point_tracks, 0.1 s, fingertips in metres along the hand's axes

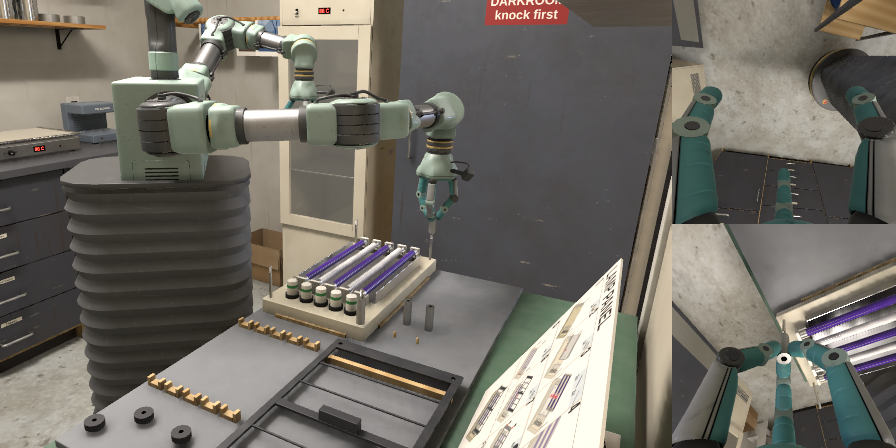R 232 -23 1240, -3 95 32, -99 1 -11, 10, tips 0 -13 146, 11 7 146, -12 6 146. L -102 -302 1655, -2 95 30, 19 30 -93, 142, tips 0 82 147, 71 -41 147, -71 -41 147. Base. Camera 1359, 2 -95 -30
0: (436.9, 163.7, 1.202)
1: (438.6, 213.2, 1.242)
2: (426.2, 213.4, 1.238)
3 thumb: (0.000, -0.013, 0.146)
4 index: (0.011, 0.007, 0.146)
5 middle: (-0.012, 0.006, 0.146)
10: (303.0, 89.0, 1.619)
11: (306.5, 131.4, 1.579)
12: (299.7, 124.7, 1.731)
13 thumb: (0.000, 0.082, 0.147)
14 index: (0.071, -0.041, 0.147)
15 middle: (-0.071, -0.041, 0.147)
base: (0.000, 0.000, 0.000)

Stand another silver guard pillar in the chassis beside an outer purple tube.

0: (436.6, 166.7, 1.204)
1: (436.3, 216.1, 1.244)
2: (428.1, 216.2, 1.242)
3 thumb: (0.000, -0.004, 0.142)
4 index: (0.000, 0.002, 0.140)
5 middle: (0.000, -0.001, 0.139)
10: (303.1, 89.0, 1.619)
11: (306.6, 131.5, 1.579)
12: (299.8, 124.8, 1.731)
